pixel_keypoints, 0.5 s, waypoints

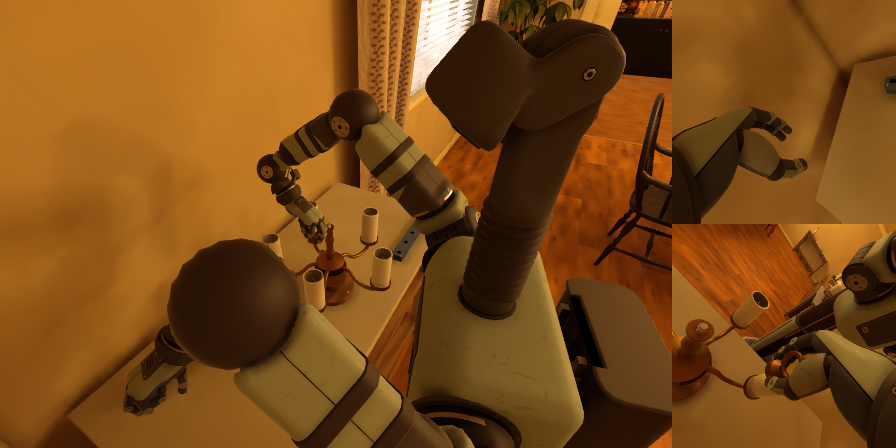R -60 32 908, 2 80 59, 86 30 -42, 20, tips 13 23 104, 20 56 105, 6 56 105, -9 36 47. L -275 276 563, 2 80 59, 87 -30 38, 38, tips 13 -14 104, 20 -64 105, 5 -65 105, -8 -34 55. Base. Camera 1642, -2 -80 -60

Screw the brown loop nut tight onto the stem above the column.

R489432579488487570495490578t501515496i499493498m500492497r500500500 L303688501347743499311766502t500500500i500500500m500500500r500500500 B500500500
